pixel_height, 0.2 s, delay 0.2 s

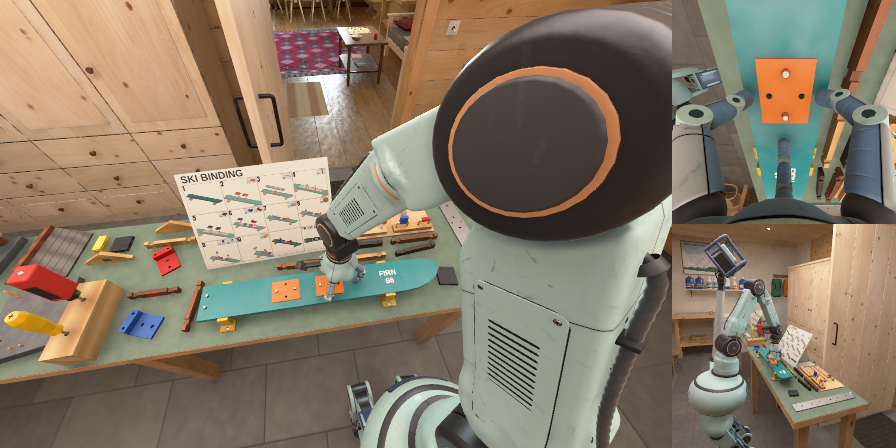R 6 608 277, -1 100 0, 37 1 93, 78, tips 0 -47 146, 42 24 147, -40 24 146. Base. Head -9 52. Camera 678, 0 78 62, 100 0 0

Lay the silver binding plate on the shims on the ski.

R337280073500500500498t500501500i499499500m500499500 B500500500
